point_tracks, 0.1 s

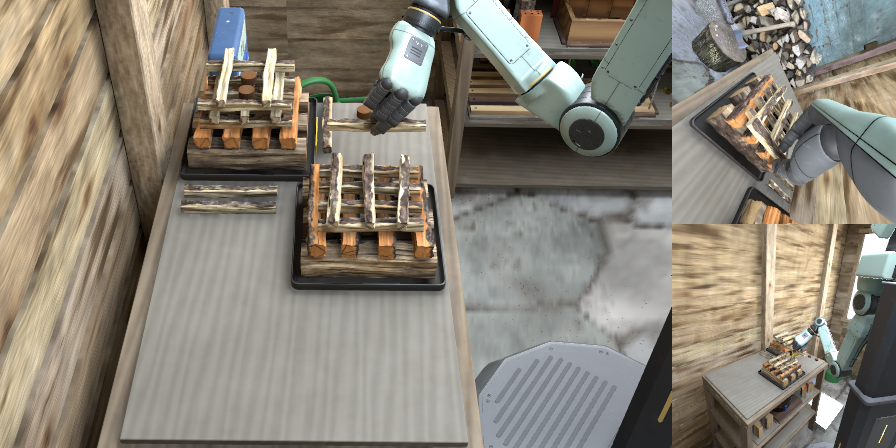R 71 -174 1412, -50 60 62, -6 69 -72, 5, tips 19 38 148, 22 70 150, 8 54 77, -14 51 68. Base. Camera 1015, 1 -73 -69
0: (416.7, 69.2, 1.338)
1: (376.9, 115.7, 1.421)
2: (376.6, 124.4, 1.403)
3: (0.019, 0.038, 0.148)
4: (0.022, 0.070, 0.150)
5: (0.008, 0.054, 0.077)
6: (-0.014, 0.051, 0.068)
base: (0.000, 0.000, 0.000)

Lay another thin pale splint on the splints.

0: (413.4, 76.2, 1.299)
1: (372.6, 124.4, 1.381)
2: (372.1, 131.7, 1.366)
3: (0.021, 0.050, 0.145)
4: (0.023, 0.060, 0.147)
5: (0.008, 0.054, 0.076)
